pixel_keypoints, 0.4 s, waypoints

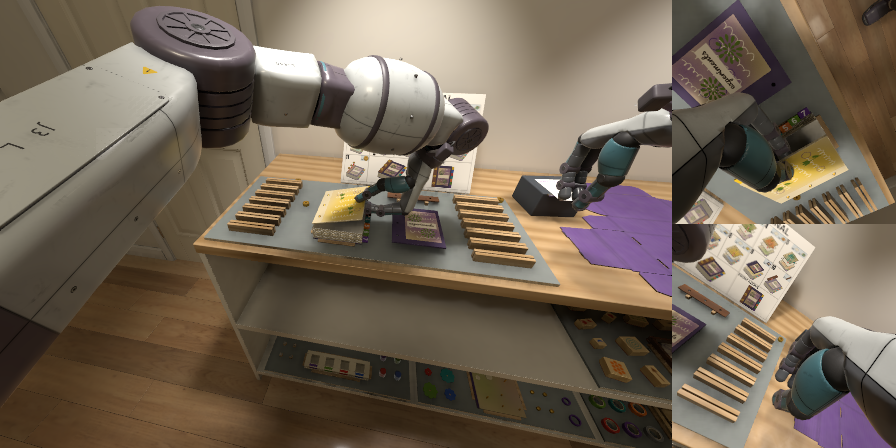R 448 -52 464, 0 80 61, 18 -60 78, 13, tips 21 41 153, 30 75 154, 6 74 154. L 68 -54 613, -93 15 34, -33 -77 -54, 0, tips 21 -47 153, 29 -66 155, 5 -67 154. Base. Camera 414, 0 -79 -61

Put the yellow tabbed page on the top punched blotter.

R782358500744464495732449505t500500500i500500500 L576453505t501489497i500508497m501504498 B500500500
